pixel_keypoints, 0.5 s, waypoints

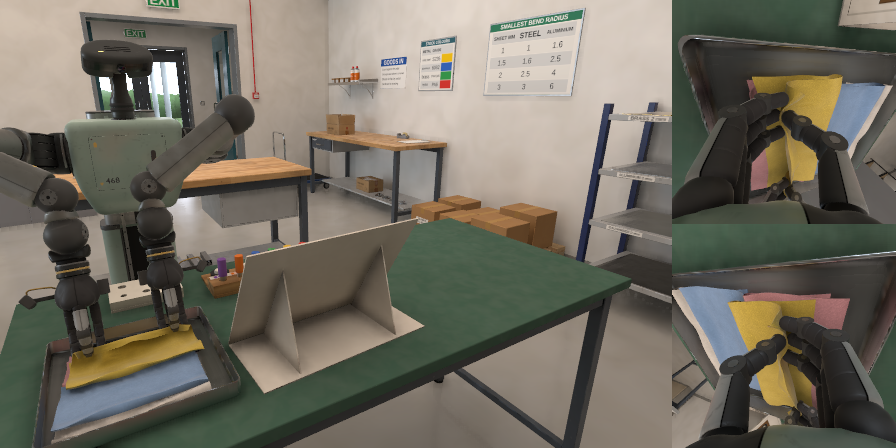R -502 251 838, 19 98 0, -48 9 88, 0, tips 0 -7 143, 23 4 144, 0 11 147, -23 4 145. L -365 225 933, 18 98 0, 47 -9 -88, 0, tips 0 6 143, 23 -4 144, 0 -11 147, -23 -4 144. Base. Camera 537, 0 -95 -30

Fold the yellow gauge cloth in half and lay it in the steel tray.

R242597503t500506498i500500500m500492498r500500500 L329570503t500494498i500500500m500508497r500500500
